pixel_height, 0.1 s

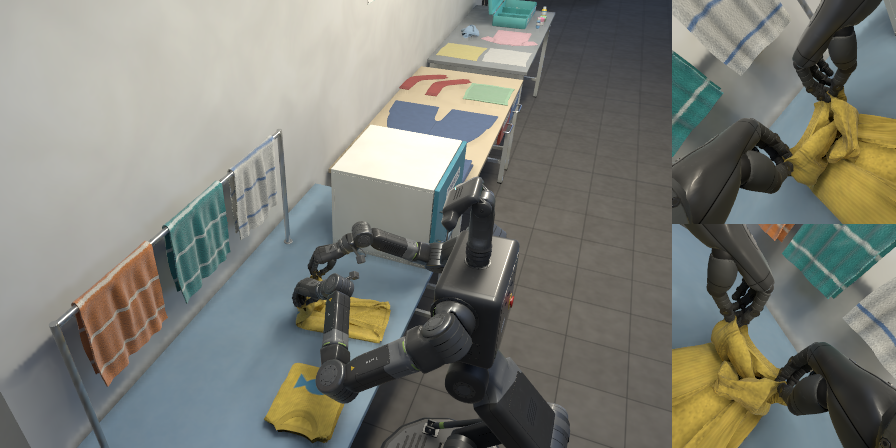R -81 1324 1555, -29 96 3, -94 -28 -18, 0, tips 15 50 120, 22 57 125, 4 57 125, -13 52 122, -27 54 109. L -120 1324 1420, -26 96 13, 68 28 -68, 0, tips 16 -45 122, 21 -58 126, 5 -54 124, -12 -50 122, -27 -52 110. Base. Camera 1439, -1 58 82, 100 2 0

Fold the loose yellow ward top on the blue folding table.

R318275114500500500500t507530480i498477489m501487494r500500500l500500500 L305301115500500500500t505465477i498527487m499509495r500500500l500500500 B445492502
